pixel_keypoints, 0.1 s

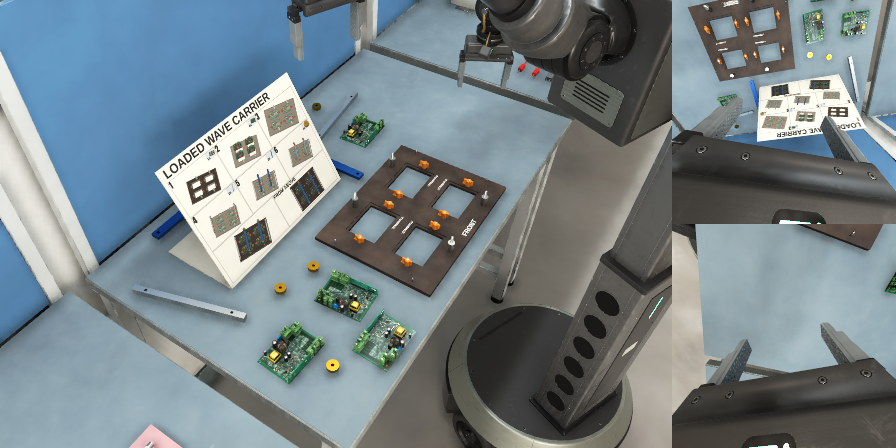R 373 -363 1556, 1 69 72, -100 -6 8, 98. L -15 -326 1086, 1 69 73, -83 41 -37, 110. Base. Camera 1049, -1 -69 -73

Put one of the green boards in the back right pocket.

R643247534659311530614305534 L489136500
